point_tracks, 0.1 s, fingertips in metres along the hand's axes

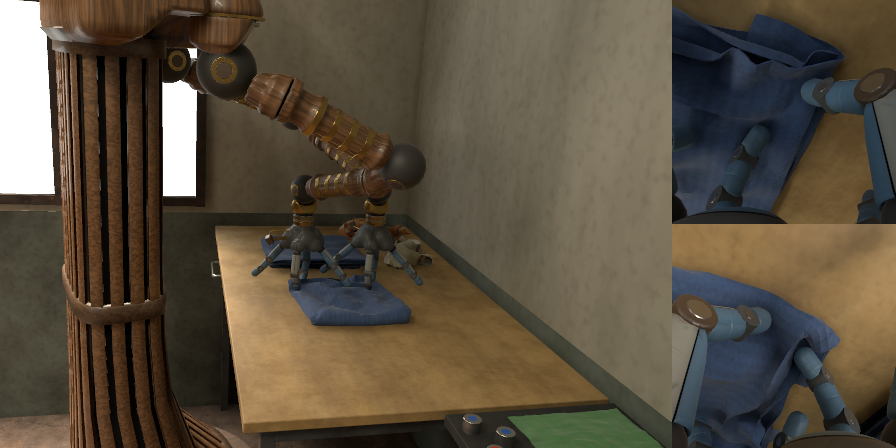R -106 172 1868, -7 96 26, 20 -24 95, 38, tips 0 -30 177, 139 0 163, 0 28 177, -143 0 160. L 104 172 1902, -6 96 26, 20 -24 95, 50, tips 0 35 179, 146 0 158, 0 -35 179, -146 0 158. Base. Camera 1484, 7 -96 -26
0: (301.2, 242.4, 1.837)
1: (296.6, 284.4, 1.840)
2: (301.6, 277.9, 1.896)
3 thumb: (0.000, -0.030, 0.177)
4 index: (0.139, 0.000, 0.163)
5 middle: (0.000, 0.028, 0.177)
6 ring: (-0.143, 0.000, 0.160)
10: (372.5, 241.8, 1.871)
11: (371.0, 276.1, 1.936)
12: (367.6, 283.7, 1.869)
13 thumb: (0.000, 0.035, 0.179)
14 index: (0.146, 0.000, 0.158)
15 middle: (0.000, -0.035, 0.179)
16 ring: (-0.146, 0.000, 0.158)
base: (0.000, 0.000, 0.000)

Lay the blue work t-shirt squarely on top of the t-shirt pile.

0: (301.2, 243.3, 1.837)
1: (296.5, 285.5, 1.839)
2: (301.7, 278.5, 1.898)
3 thumb: (0.000, -0.032, 0.178)
4 index: (0.143, 0.000, 0.160)
5 middle: (0.000, 0.030, 0.178)
6 ring: (-0.142, 0.000, 0.160)
10: (372.3, 242.4, 1.872)
11: (370.9, 276.5, 1.937)
12: (367.4, 284.3, 1.870)
15 middle: (0.000, -0.036, 0.178)
